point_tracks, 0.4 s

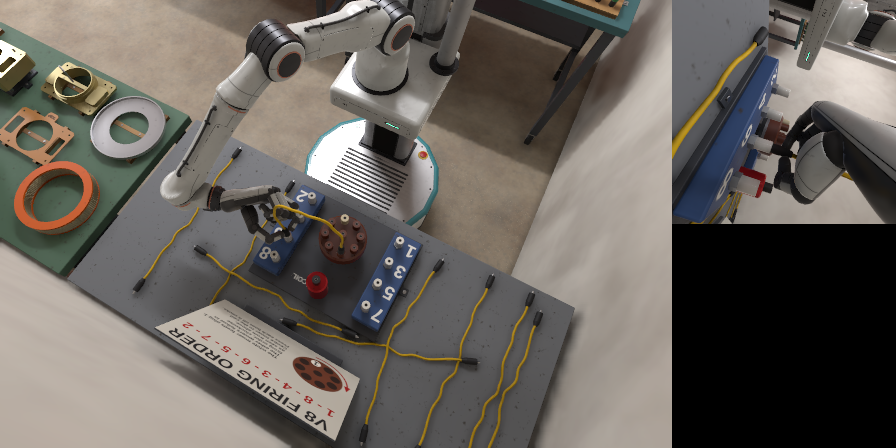R -124 29 1080, 64 77 5, 76 -64 16, 3, tips 21 50 153, 25 85 157, 9 64 89, -14 61 79, -31 59 72. Base. Camera 1129, -1 -37 -93
0: (258.7, 199.1, 1.074)
1: (284.7, 236.9, 1.078)
2: (291.4, 231.4, 1.082)
3: (0.021, 0.050, 0.153)
4: (0.025, 0.085, 0.157)
5: (0.009, 0.064, 0.089)
6: (-0.014, 0.061, 0.079)
7: (-0.031, 0.059, 0.072)
base: (0.000, 0.000, 0.000)

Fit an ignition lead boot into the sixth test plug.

0: (258.8, 199.1, 1.075)
1: (283.4, 238.0, 1.078)
2: (292.8, 230.3, 1.083)
3: (0.023, 0.043, 0.154)
4: (0.024, 0.090, 0.156)
5: (0.009, 0.063, 0.098)
6: (-0.014, 0.057, 0.087)
7: (-0.031, 0.057, 0.079)
